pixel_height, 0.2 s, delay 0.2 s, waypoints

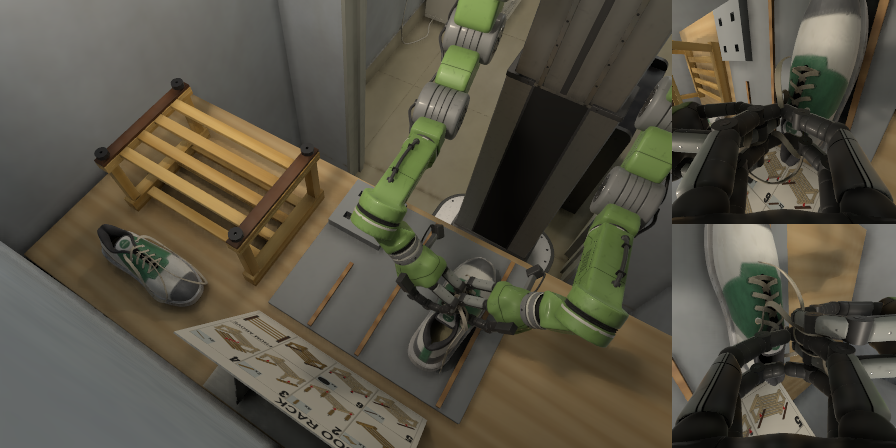R 175 887 319, 53 76 -36, 63 -65 -43, 0, tips 18 0 139, 18 11 146, -18 7 131, -18 -7 131. L 208 886 318, -53 77 35, 63 64 -43, 0, tips 18 2 143, 18 -10 144, -18 -6 143, -18 5 142. Base. Camera 1024, -4 87 49, 100 4 0

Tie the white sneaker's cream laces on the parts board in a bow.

R445303138500499500500t500503498i500487493m500498499r500502499 L465303137500501500500t500494497i500514494m500508496r500493497 B500500500
